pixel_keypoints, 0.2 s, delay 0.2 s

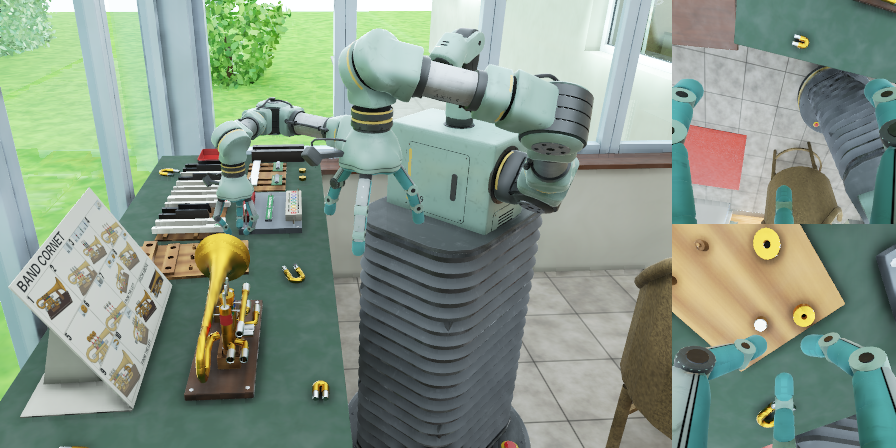R -256 10 1505, 0 91 42, 86 -22 47, 36, tips 0 -26 147, 22 13 147, -23 13 146. L 51 -3 884, 0 90 43, -73 -29 62, 142, tips 0 82 147, 71 -41 147, -71 -41 147. Base. Camera 735, 0 -90 -43

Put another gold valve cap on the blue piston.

R400446525392512523414503526t500499499i500500500m500500500 L534384500 B500500500
